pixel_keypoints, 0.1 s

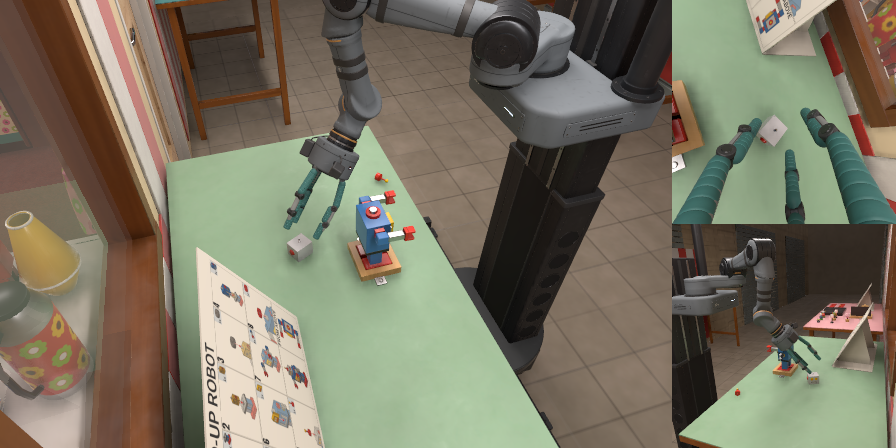R -79 2 1124, -44 87 23, -57 -7 -82, 70. Base. Camera 881, -3 -71 -71

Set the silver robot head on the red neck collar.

R486435503475506503450502503 B500500500
